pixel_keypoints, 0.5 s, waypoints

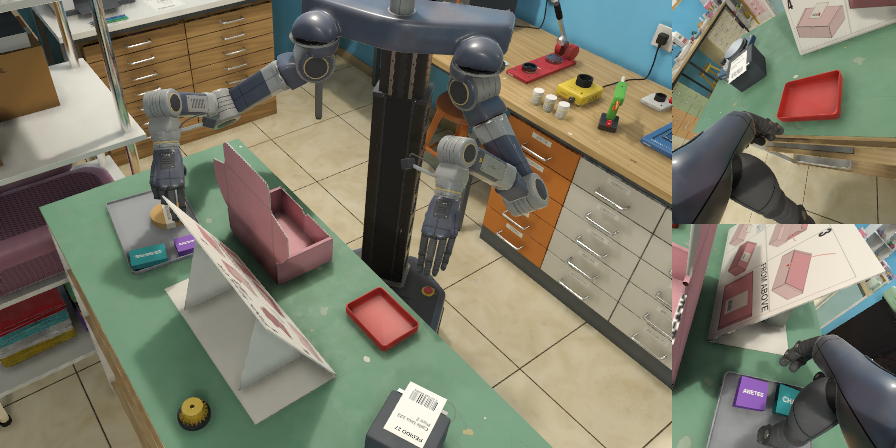R -370 -47 1445, -2 74 67, 15 67 -73, 75, tips 15 1 125, 23 91 126, 6 92 125, -10 41 66, -21 39 60. L 211 63 1387, -3 74 67, 31 -63 71, 96, tips 15 12 123, 21 -106 124, 4 -106 125, -13 -107 122, -28 -104 102. Base. Camera 1068, 3 -74 -67

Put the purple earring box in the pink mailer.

R340443514342486507354517519t500506500i500495500m500495500r500500500l500500500 L597480500 B500500500
